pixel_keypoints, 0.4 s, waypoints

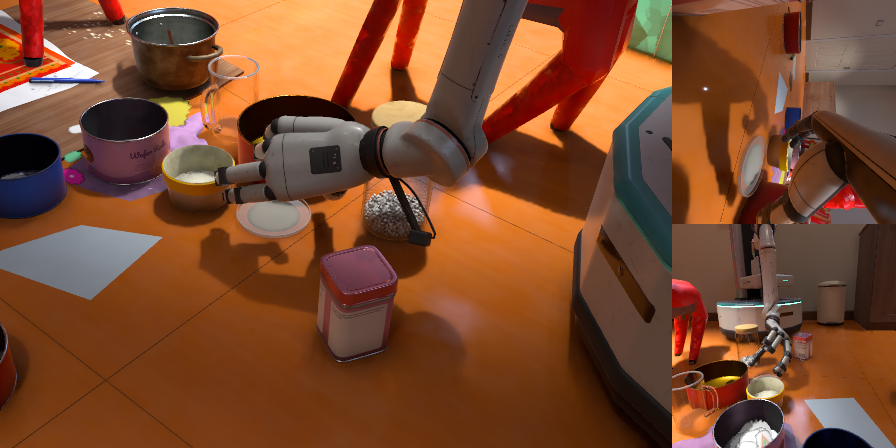R -83 -59 1127, -35 2 93, -93 8 -36, 123, tips 22 -5 176, 34 138 178, 9 139 177, -14 57 94, -30 55 84. Camera 713, 7 -79 -61

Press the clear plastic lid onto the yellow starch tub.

R468441508486444506396454508t500500500i500500500m500500500r500501499l500500500
